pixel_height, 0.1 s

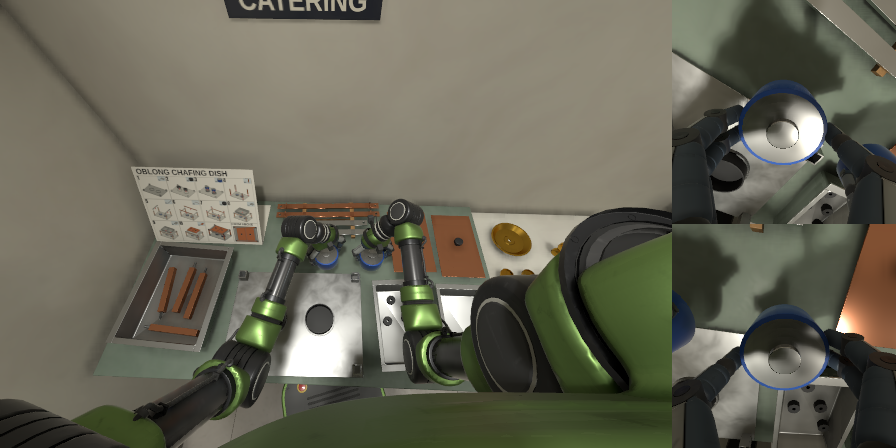R 120 821 388, 0 100 0, 97 0 23, 76, tips 0 -47 145, 12 46 146, -12 46 147. L -33 822 393, 0 100 1, 88 0 47, 76, tips 0 46 145, 12 -47 147, -12 -47 147. Base. Camera 930, 0 85 53, 100 0 0

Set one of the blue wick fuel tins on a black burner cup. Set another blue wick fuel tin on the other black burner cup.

R357272133499500500485t500521498i500483498m500482498 L306269126499500500485t500479497i500519499m500517499 B500500500
